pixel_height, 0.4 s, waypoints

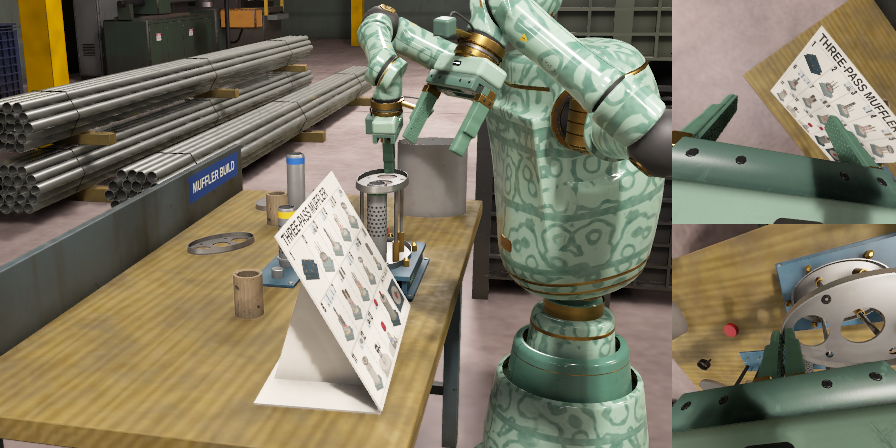R 109 380 1766, 5 98 18, -22 19 -96, 4. L 136 214 1174, -47 85 -24, -45 0 89, 110. Base. Camera 602, 0 28 96, 100 1 0

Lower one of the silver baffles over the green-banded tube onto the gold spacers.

R388193163499500500496 L434138388 B500500500
